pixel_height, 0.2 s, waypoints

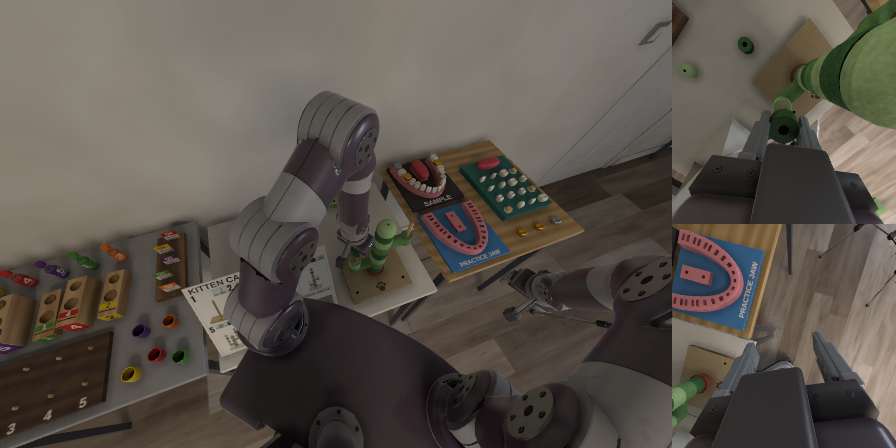R 492 654 220, 31 90 30, 71 -1 -70, 78. L 65 701 366, 12 98 16, 80 0 -60, 38. Base. Head 25 57. Camera 951, 0 84 55, 100 0 0

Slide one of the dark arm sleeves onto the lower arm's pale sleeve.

R520289297 L356248250500500500490 B500500500
